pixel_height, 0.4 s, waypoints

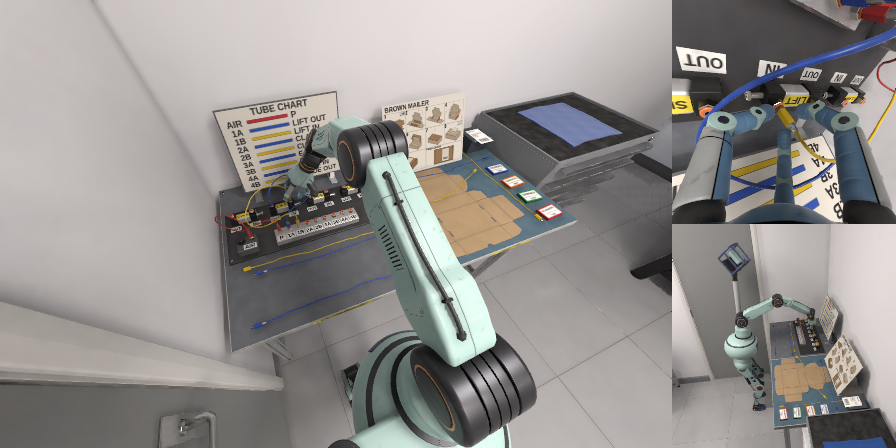R -176 629 611, -49 87 -4, -87 -49 -8, 29, tips 0 -21 146, 20 12 147, -20 12 147. Base. Head -20 53. Camera 709, 0 80 60, 100 0 0

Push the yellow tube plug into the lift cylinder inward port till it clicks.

R288194082503500470498t500500500i499499500m502498500
